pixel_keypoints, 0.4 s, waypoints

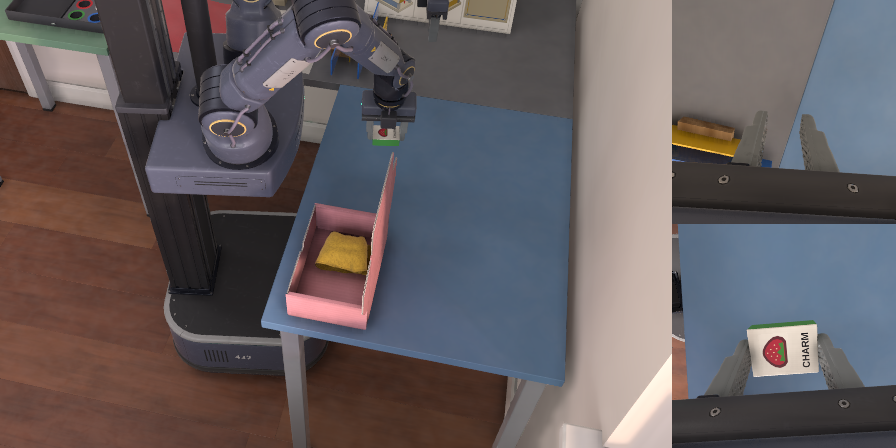R 110 -199 1593, 0 48 88, 100 4 -3, 59. L 236 -469 1768, 0 63 78, -5 78 -63, 30. Base. Camera 1257, 0 -63 -78

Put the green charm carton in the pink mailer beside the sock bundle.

R552313501533363500566365501 L600150501 B477477490
